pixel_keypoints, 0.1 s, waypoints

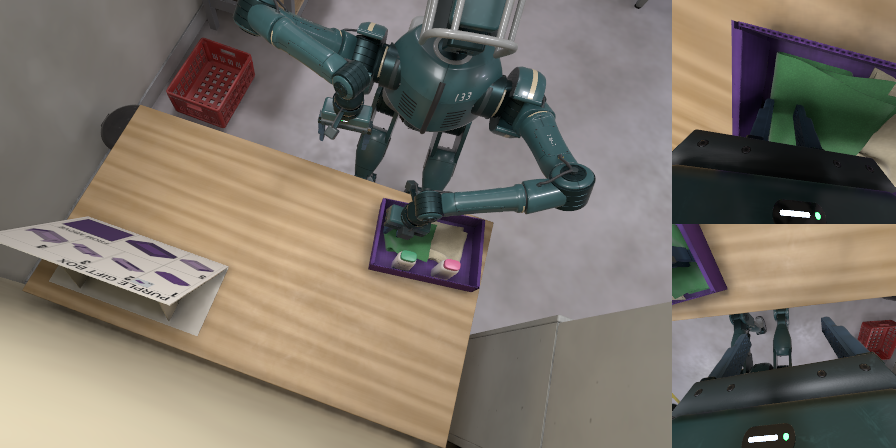R 19 -214 1008, -6 39 92, -97 -22 3, 99. L 160 20 1111, -26 29 92, 94 28 18, 28. Base. Camera 1883, 5 -35 -94

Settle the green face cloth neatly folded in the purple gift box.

R510328500 L576490499568515500548506499 B500500500
